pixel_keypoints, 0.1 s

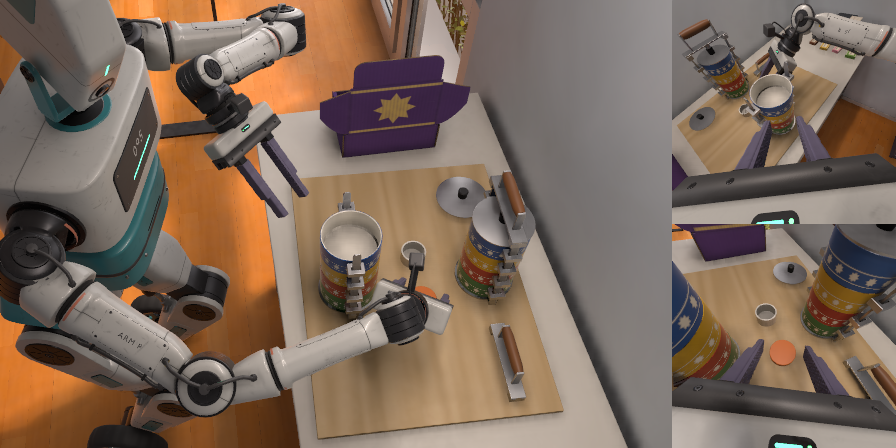R 163 129 1282, 25 -6 97, 91 34 -22, 74. L -80 -42 1200, 55 77 33, -61 64 -47, 46. Base. Camera 1176, 2 -58 -81

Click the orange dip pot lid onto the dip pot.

R576619512 L414382500442481500466446500 B500500500
